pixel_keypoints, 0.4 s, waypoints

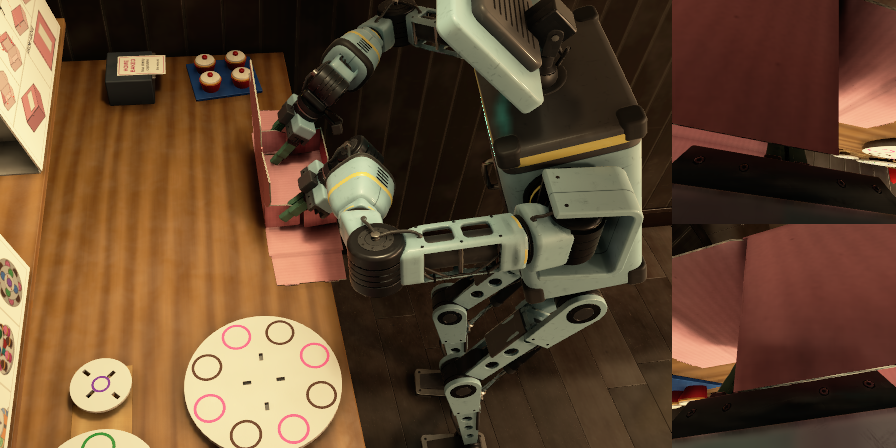R -144 -180 1721, -62 59 52, 17 75 -64, 75. L -106 -21 1552, -75 52 41, 17 75 -64, 2. Base. Camera 2092, 7 -66 -74

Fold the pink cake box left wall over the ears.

R468335502436377491438393513 L490437500449488501448480499 B500500500
